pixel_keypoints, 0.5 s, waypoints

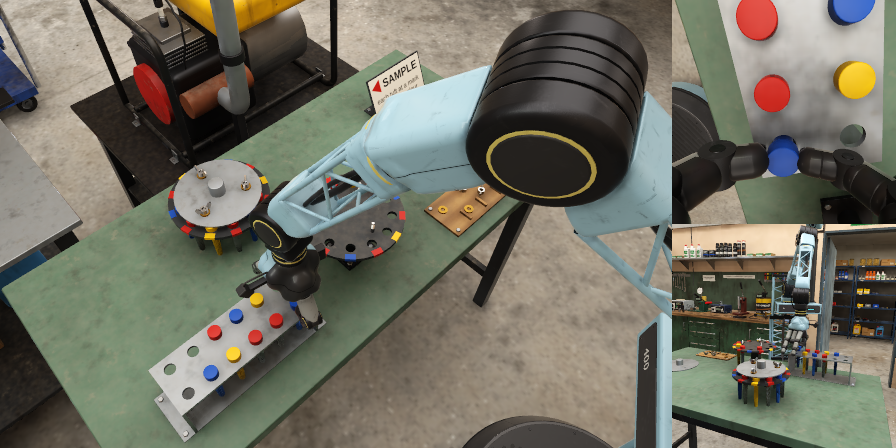R -77 153 1017, 0 59 80, -51 -69 51, 20, tips 0 -24 157, 30 108 169, 0 20 159, -30 107 171. Base. Camera 1036, 0 -59 -80

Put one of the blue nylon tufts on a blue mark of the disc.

R451513400460579414453564407t500507497i500490506m500490495r500496502 B500500500
